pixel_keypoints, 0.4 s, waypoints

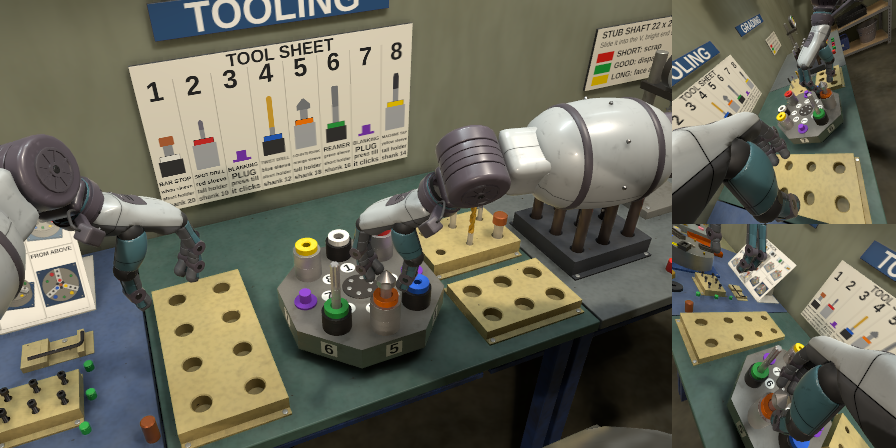R 83 80 905, 5 82 58, -78 -33 53, 35, tips 22 31 153, 34 86 155, 9 86 155. L -243 83 803, 3 82 57, -59 48 -65, 56, tips 21 -20 153, 34 -96 155, 9 -96 155. Base. Camera 766, -4 -82 -57

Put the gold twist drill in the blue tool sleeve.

R562409472573516477549502472t500504500i500495500m500495500 L310481500t500500500i500500500m500499500 B500500500
